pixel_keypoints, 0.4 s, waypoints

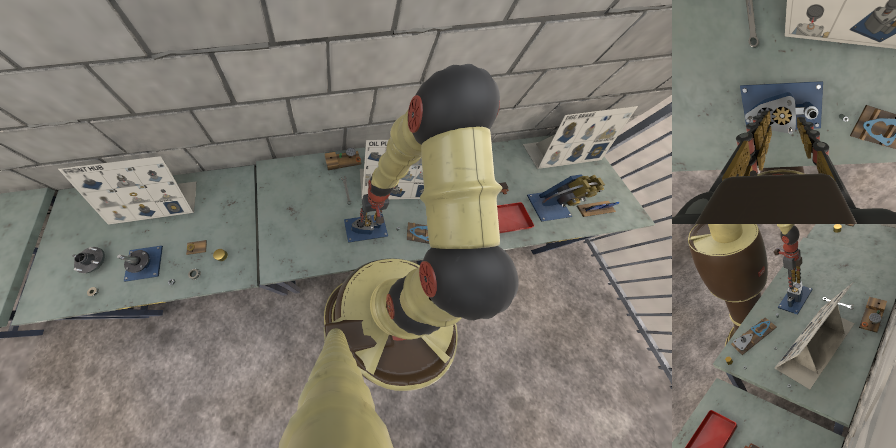R 148 -27 983, 0 37 93, 99 -14 5, 43. Base. Camera 1027, 0 -38 -93

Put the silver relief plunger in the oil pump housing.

R554467479543486483553486479 B500500500
